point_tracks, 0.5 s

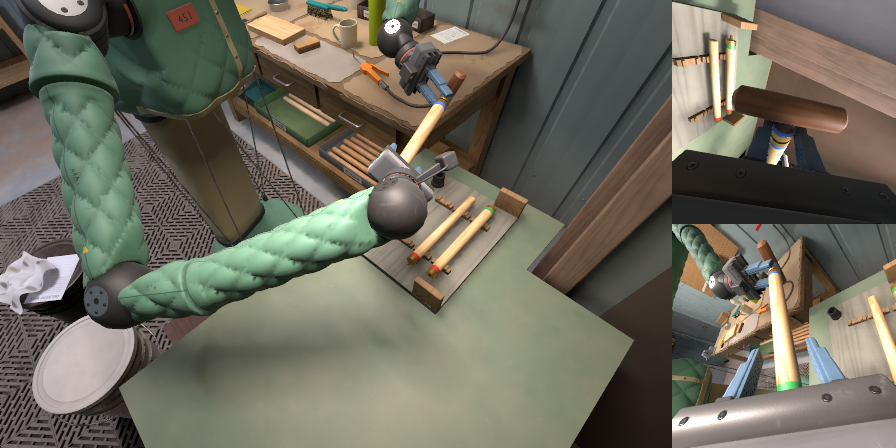R 133 -123 652, 23 -49 84, 75 64 17, 58. L 243 -288 764, 47 83 -30, 20 -43 -88, 28. Camera 752, -9 -60 -80
0: (399.0, 184.0, 0.551)
1: (388.8, 146.8, 0.645)
2: (417.1, 173.3, 0.658)
10: (412.8, 61.8, 0.799)
11: (446.2, 89.5, 0.743)
12: (436.1, 105.4, 0.785)

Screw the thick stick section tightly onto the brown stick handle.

0: (376.8, 205.4, 0.574)
1: (384.6, 152.5, 0.639)
2: (413.2, 179.2, 0.652)
10: (412.8, 61.8, 0.800)
11: (443.2, 94.1, 0.755)
12: (439.0, 100.8, 0.772)
